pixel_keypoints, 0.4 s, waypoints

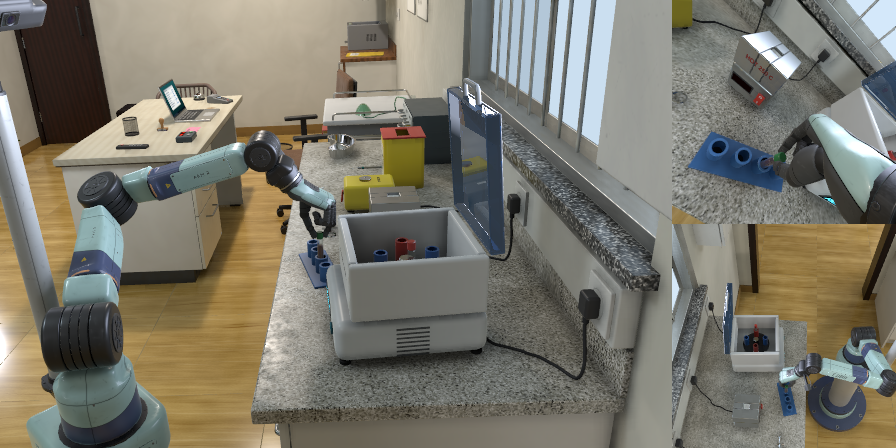R -38 20 1415, 4 92 38, 100 -7 5, 3, tips 15 34 124, 16 59 125, 7 44 71, -10 40 63, -21 39 57. Camera 666, -5 -92 -38

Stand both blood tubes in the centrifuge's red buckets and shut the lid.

R479394479479471479486470479t502512496i502489496m500500495r500500495l501501497
